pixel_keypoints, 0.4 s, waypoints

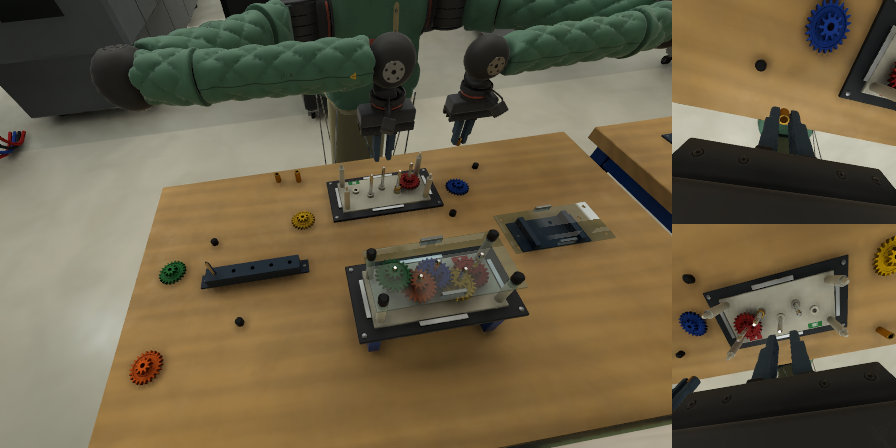R 107 -161 698, 5 61 79, -99 15 -5, 17. L 331 -229 809, 5 61 79, -99 15 -6, 13. Camera 587, -5 -61 -79

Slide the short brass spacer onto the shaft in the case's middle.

R499343407512415421492419420 L602300394587370408595368407
